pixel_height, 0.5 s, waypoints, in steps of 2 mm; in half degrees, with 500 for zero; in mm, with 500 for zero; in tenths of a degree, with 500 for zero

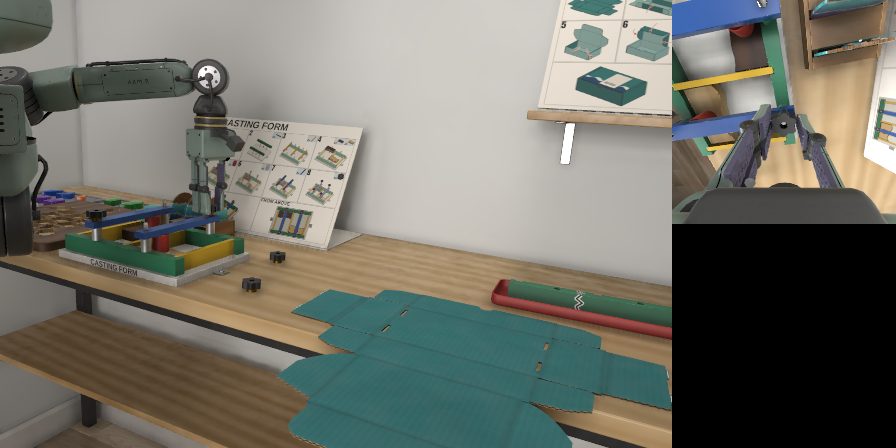R -242 215 1099, 0 100 0, 61 0 80, 32. Base. Camera 1173, 1 22 98, 100 -6 0

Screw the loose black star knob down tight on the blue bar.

R209202479500625500468 B500500500
